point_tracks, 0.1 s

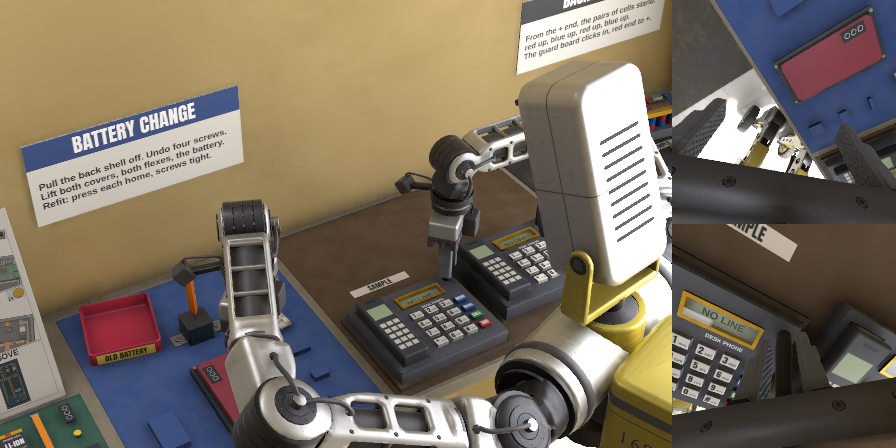R 185 67 1857, 1 80 60, 32 -57 75, 24. L -112 167 1523, 1 80 60, 23 -59 77, 110. Base. Camera 1235, -1 -80 -60
0: (450.2, 204.8, 1.785)
1: (443.3, 271.4, 1.840)
2: (449.8, 255.4, 1.873)
10: (247.4, 278.4, 1.451)
11: (266.1, 314.7, 1.573)
12: (238.7, 379.4, 1.473)
base: (0.000, 0.000, 0.000)

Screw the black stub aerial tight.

0: (450.1, 204.7, 1.785)
1: (446.8, 267.2, 1.849)
2: (446.3, 259.5, 1.865)
10: (247.5, 278.6, 1.451)
11: (266.2, 315.0, 1.574)
12: (238.8, 379.7, 1.473)
